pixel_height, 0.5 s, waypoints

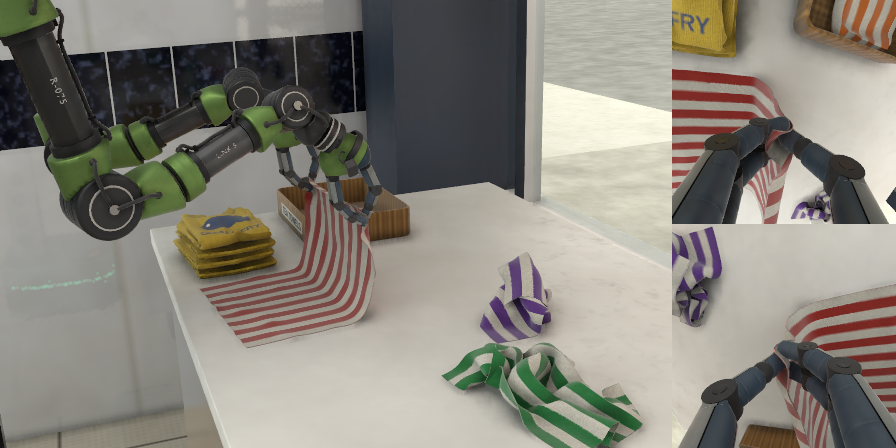R 21 448 1448, 22 97 8, -94 23 -23, 0, tips 0 -5 146, 12 3 146, -12 5 147. L -82 449 1698, 22 97 8, 87 -23 43, 0, tips 0 4 145, 12 -4 146, -12 -4 148. Base. Camera 644, -2 30 95, 100 5 0

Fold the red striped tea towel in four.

R334234167500501501500t500525485i500481490m500479489 L281199167500501501500t500475484i500517491m500522488
